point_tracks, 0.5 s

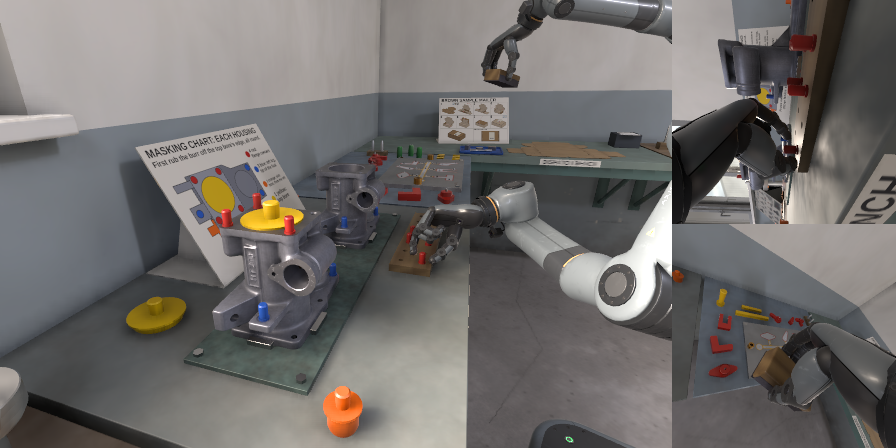R 468 -428 1062, 2 93 36, -54 -29 79, 42, tips 16 15 124, 26 73 124, 6 73 124, -15 73 121. L 183 58 761, -57 76 -30, 81 46 -37, 15, tips 16 -24 124, 25 -68 125, 6 -44 75, -13 -40 66. Base. Camera 367, -2 -93 -36
0: (503.2, 27.9, 1.019)
1: (507.0, 74.4, 1.038)
2: (488.0, 74.9, 1.087)
3: (0.016, 0.015, 0.124)
4: (0.026, 0.073, 0.124)
5: (0.006, 0.073, 0.124)
6: (-0.015, 0.073, 0.121)
10: (451.2, 207.6, 0.797)
11: (431.2, 255.4, 0.754)
12: (416.0, 247.1, 0.767)
13: (0.016, -0.024, 0.124)
14: (0.025, -0.068, 0.125)
15: (0.006, -0.044, 0.075)
16: (-0.013, -0.040, 0.066)
base: (0.000, 0.000, 0.000)

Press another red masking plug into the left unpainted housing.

0: (503.3, 27.7, 1.019)
1: (504.7, 74.3, 1.044)
2: (490.3, 74.7, 1.081)
3: (0.019, 0.050, 0.115)
4: (0.023, 0.054, 0.119)
5: (0.007, 0.064, 0.121)
6: (-0.013, 0.067, 0.119)
10: (452.9, 191.8, 0.784)
11: (432.6, 239.6, 0.741)
12: (417.1, 231.4, 0.754)
14: (0.026, -0.068, 0.125)
